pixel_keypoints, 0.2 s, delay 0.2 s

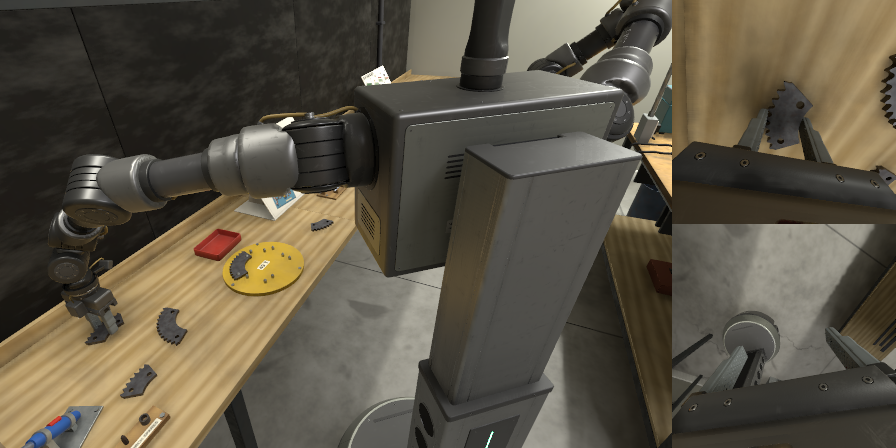R 547 -143 1085, 3 84 54, 97 -16 20, 110. L -590 259 916, 3 84 54, 95 16 -29, 45. Base. Camera 712, -3 -84 -54

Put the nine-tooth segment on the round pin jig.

R689371500 L249567471278626476261621470 B500500500
